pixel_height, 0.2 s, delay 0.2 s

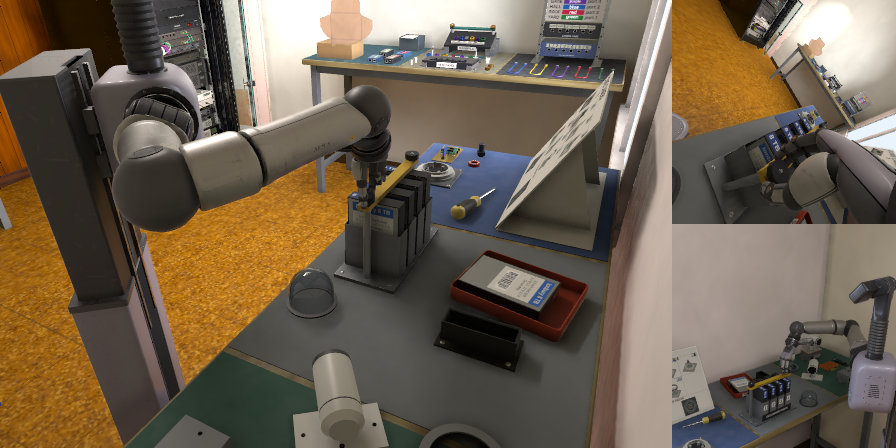R 38 376 746, -1 100 -1, 19 2 98, 28, tips 13 19 104, 20 60 105, 5 59 106, -9 34 55. Base. Camera 554, -2 50 87, 100 3 0

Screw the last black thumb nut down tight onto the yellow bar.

R365195179502430500481t500506500i500495500m501498499r500500500 B500500500
